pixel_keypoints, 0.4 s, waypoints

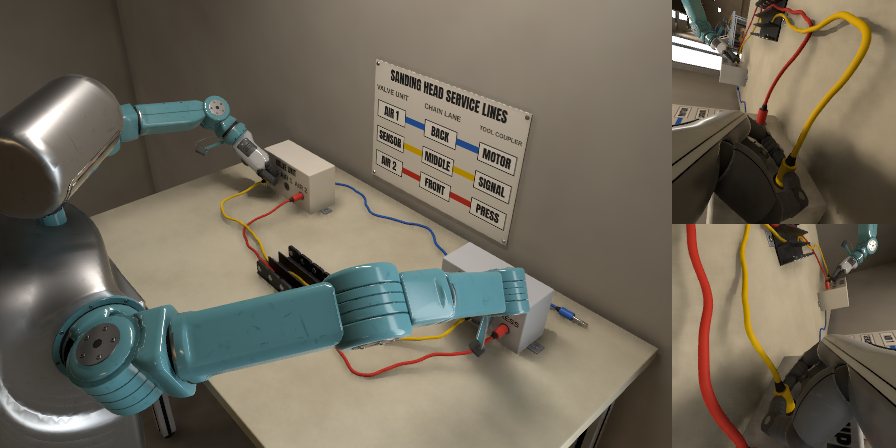R 254 170 1074, 41 52 75, -63 -43 65, 3, tips 21 34 105, 18 58 108, 6 45 63. L -165 -113 1493, 41 52 75, -63 -44 65, 3, tips 22 -33 106, 19 -59 108, 6 -45 63. Base. Camera 774, 0 -83 -56

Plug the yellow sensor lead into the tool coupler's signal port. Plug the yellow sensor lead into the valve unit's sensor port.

R622590501642636502636629499t499519489i504481487m500500501 L413389502436430501439433504t498480489i503520486m500501501 B500500500
